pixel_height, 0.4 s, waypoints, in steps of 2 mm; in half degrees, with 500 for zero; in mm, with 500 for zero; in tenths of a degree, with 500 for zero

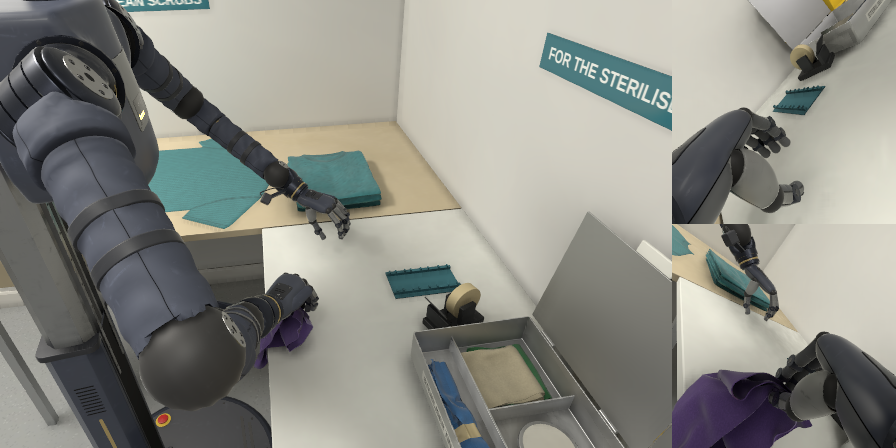R -92 662 682, 21 88 42, 39 -47 79, 1, tips 16 34 125, 22 51 126, 4 50 126, -13 47 122, -28 49 109. L -20 702 994, 34 93 -16, -84 37 40, 45, tips 15 -17 124, 21 -77 126, 3 -77 125, -12 -77 121, -28 -80 109. Base. Camera 1611, -1 56 83, 100 1 0

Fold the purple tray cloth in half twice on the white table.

R294304474501502500499t500513496i499492497m501496498r500500500l500500500 L331233454500500500499t500499500i500500500m500500500r500500500l500500500 B500500500
